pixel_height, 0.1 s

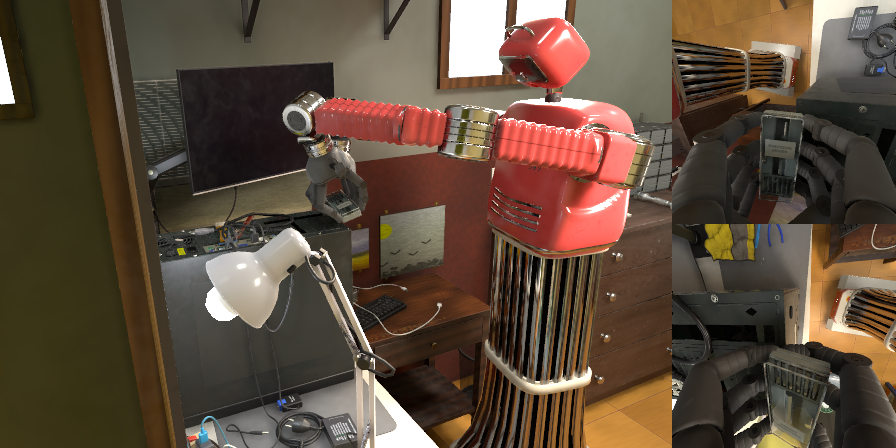R -22 362 1179, -12 98 -12, 91 16 38, 1, tips 18 -11 125, 18 6 125, -18 10 128, -18 -13 129. L 11 331 1115, 33 93 18, -87 37 -33, 39, tips 17 26 145, 18 -29 147, -18 -31 146, -18 24 145. Camera 758, -1 31 95, 100 3 0

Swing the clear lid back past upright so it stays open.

R332211403500499499499t500500500i500499499m500498499r500502498 L344209426498497501485t501475491i500541481m500542482r500468487
